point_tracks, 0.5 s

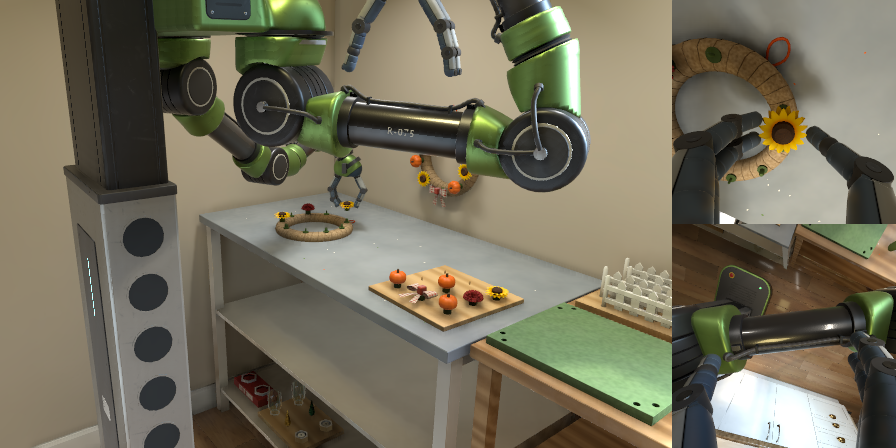R 86 -218 778, -2 95 30, 90 15 -42, 126, tips 0 -75 146, 12 74 147, -12 74 147. L 36 -70 1849, -1 96 29, 94 11 -31, 45, tips 0 31 146, 12 -30 146, -12 -31 147. Base. Camera 1371, 1 -96 -30
0: (403.3, -35.1, 0.742)
1: (349.5, 60.0, 0.808)
2: (451.7, 63.4, 0.748)
3: (0.000, -0.075, 0.146)
4: (0.012, 0.074, 0.147)
5: (-0.012, 0.074, 0.147)
10: (347.0, 164.3, 1.814)
11: (355.9, 202.2, 1.839)
12: (336.8, 200.2, 1.859)
13: (0.000, 0.031, 0.146)
14: (0.012, -0.030, 0.146)
15: (-0.012, -0.031, 0.147)
base: (0.000, 0.000, 0.000)

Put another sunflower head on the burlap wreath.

0: (403.2, -35.1, 0.742)
1: (349.4, 60.0, 0.808)
2: (451.5, 63.3, 0.748)
10: (346.8, 175.6, 1.825)
11: (355.3, 213.0, 1.850)
12: (337.0, 211.0, 1.870)
13: (0.000, 0.030, 0.146)
14: (0.012, -0.029, 0.146)
